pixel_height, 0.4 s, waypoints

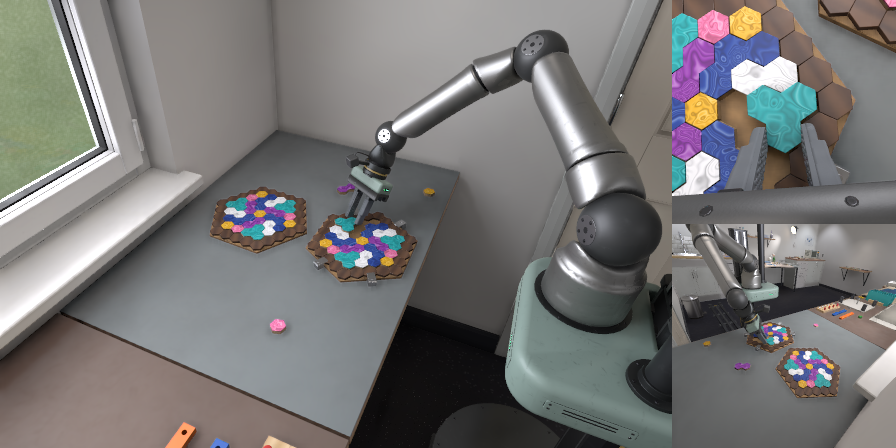R 67 715 944, -36 89 -27, -60 0 80, 28. Base. Camera 748, 2 62 79, 100 -3 0

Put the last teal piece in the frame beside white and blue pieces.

R353217027500500500491 B500500500
